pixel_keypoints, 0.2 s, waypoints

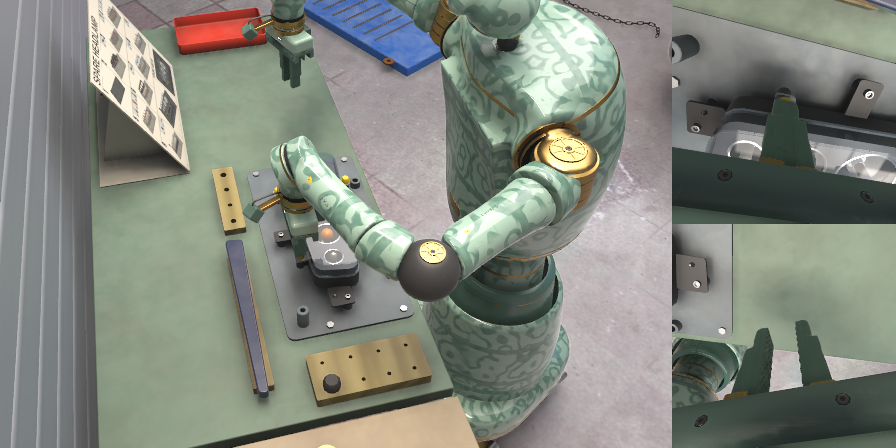R -97 -314 1566, -1 70 72, -59 -58 56, 22. L -67 46 1343, -1 70 72, -25 -70 67, 0. Base. Camera 1083, 0 -69 -72

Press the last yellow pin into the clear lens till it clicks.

R451208500459289500448275500 L461475509462537510465551507 B500500500
